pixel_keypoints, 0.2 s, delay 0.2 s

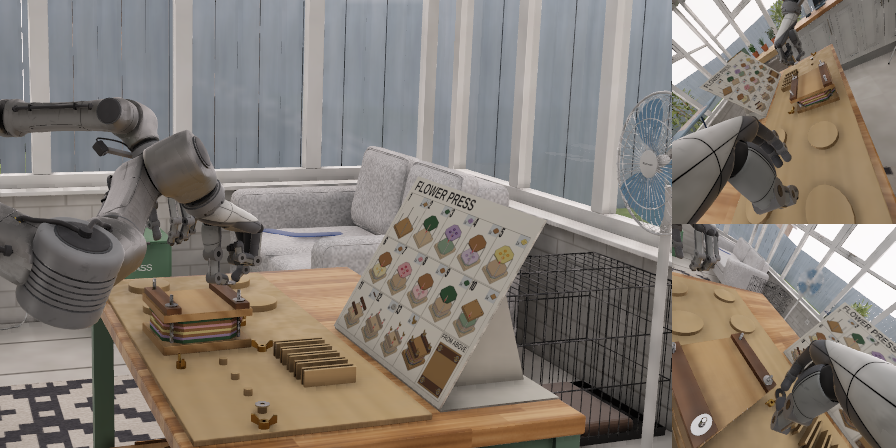R -164 89 1639, 0 97 23, 65 -18 74, 3, tips 17 37 122, 19 65 124, 7 48 73, -11 45 65. L -323 21 1998, -3 98 19, -78 -14 62, 34, tips 14 -26 134, 25 -75 135, 6 -76 135, -11 -76 131. Base. Camera 526, 3 -98 -19

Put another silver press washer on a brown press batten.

R384455554382562555390559552t501504499i501496498m500500499r500500499 L330421500321512499339518501t500500500i500499500m500500501r500500500 B500500500
